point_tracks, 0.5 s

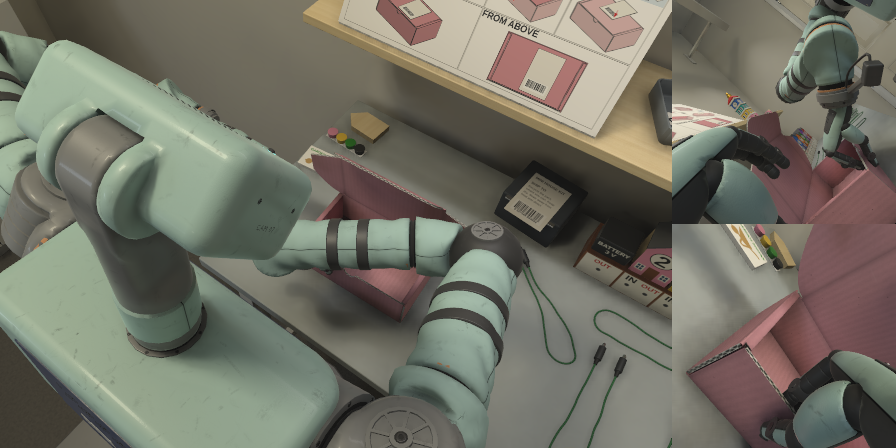R -8 74 916, 17 65 74, 61 -66 44, 0, tips 13 31 104, 18 41 105, 2 42 105. L -132 -87 911, 58 66 48, -68 7 73, 62, tips 13 -2 104, 18 -77 105, 3 -77 105. Base. Camera 1653, 0 -55 -83
0: (317.8, 220.9, 0.827)
1: (327.2, 269.0, 0.912)
2: (334.2, 261.2, 0.921)
3: (0.013, 0.031, 0.104)
4: (0.018, 0.041, 0.105)
5: (0.002, 0.042, 0.105)
10: (213.1, 121.9, 0.854)
11: (247.1, 176.7, 0.941)
12: (274.0, 170.2, 0.882)
13: (0.013, -0.002, 0.104)
14: (0.018, -0.077, 0.105)
15: (0.003, -0.077, 0.105)
base: (0.000, 0.000, 0.000)

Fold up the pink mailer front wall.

0: (317.7, 218.7, 0.820)
1: (327.2, 267.5, 0.905)
2: (334.3, 259.6, 0.913)
5: (0.003, 0.042, 0.105)
10: (212.9, 121.8, 0.854)
11: (247.0, 176.6, 0.941)
12: (273.8, 170.1, 0.882)
14: (0.018, -0.076, 0.105)
